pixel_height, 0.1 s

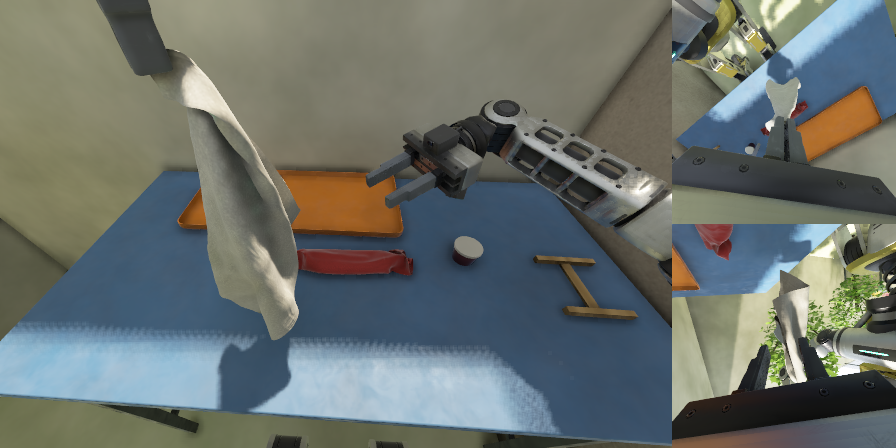R 69 222 293, -87 24 -43, 46 6 -89, 40. L -115 33 181, 0 100 0, -60 0 80, 3. Base. Camera 460, 0 71 70, 100 0 0

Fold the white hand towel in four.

R365188237506484503500 L142047427500500500502 B500500500
